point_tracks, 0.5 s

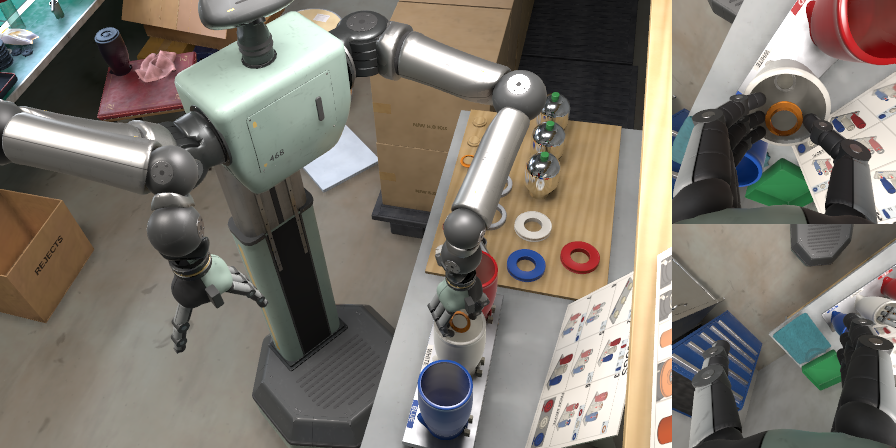R -195 154 1126, 12 63 77, 78 -54 33, 126, tips 0 -75 145, 23 74 147, 0 74 147, -23 74 147. L 267 205 1475, 12 63 76, 95 -31 11, 43, tips 0 32 145, 23 -29 147, 0 -29 147, -23 -29 147. Base. Camera 2300, -12 -63 -76
0: (196.9, 274.8, 1.033)
1: (179.0, 342.7, 1.102)
2: (252.7, 291.0, 1.149)
3: (0.000, -0.075, 0.145)
4: (0.023, 0.074, 0.147)
5: (0.000, 0.074, 0.147)
6: (-0.023, 0.074, 0.147)
10: (459.3, 286.3, 1.383)
11: (471.7, 312.9, 1.478)
12: (444.6, 322.3, 1.472)
13: (0.000, 0.032, 0.145)
14: (0.023, -0.029, 0.147)
15: (0.000, -0.029, 0.147)
16: (-0.023, -0.029, 0.147)
base: (0.000, 0.000, 0.000)

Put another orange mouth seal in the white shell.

0: (197.1, 274.6, 1.033)
1: (179.0, 342.5, 1.102)
2: (252.8, 290.9, 1.150)
10: (459.9, 285.6, 1.384)
11: (471.9, 312.3, 1.479)
12: (445.5, 321.5, 1.472)
13: (0.000, 0.031, 0.145)
16: (-0.023, -0.028, 0.147)
